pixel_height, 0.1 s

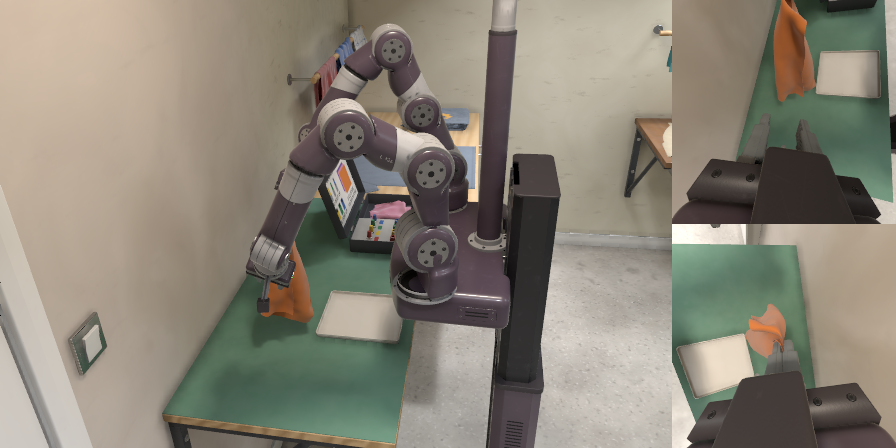R -168 683 1317, -40 90 -18, -91 -36 19, 3. L -186 726 1122, -14 72 68, 93 34 -17, 39. Base. Camera 1040, -3 47 88, 100 6 0

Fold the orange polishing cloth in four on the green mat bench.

R283220357500500500503 L270278314
